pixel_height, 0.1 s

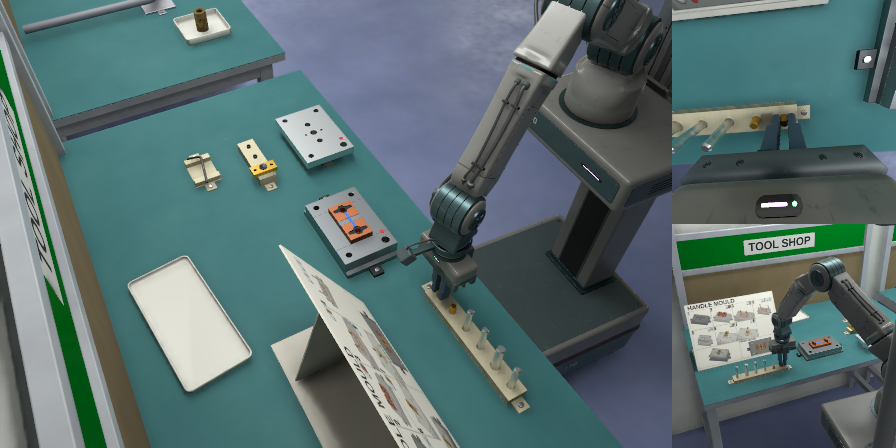R 186 907 639, 0 100 0, -47 0 88, 10. Base. Camera 943, -1 75 66, 100 1 0

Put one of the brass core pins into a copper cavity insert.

R440280058500500500490 B500500500
